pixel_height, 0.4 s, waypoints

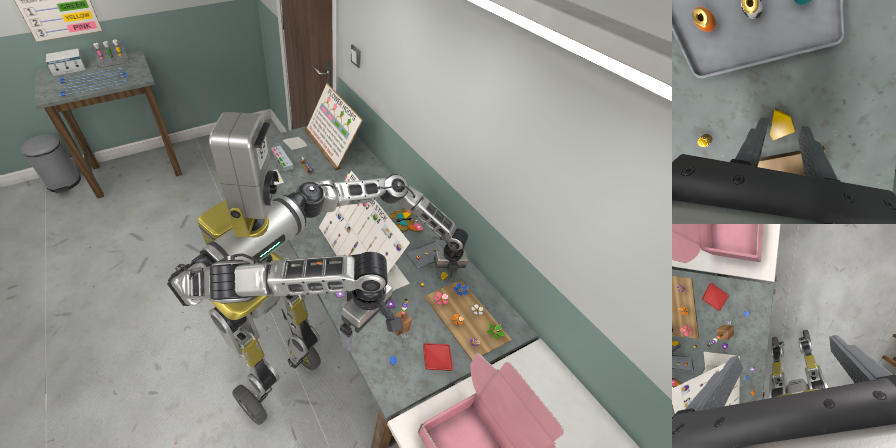R 67 830 459, 0 100 0, -68 0 -73, 110. L 427 1278 930, 0 100 0, 100 0 0, 40. Base. Camera 1296, 0 73 68, 100 0 0

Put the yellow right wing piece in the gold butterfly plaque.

R364325466 L444274018500498500483 B500500500
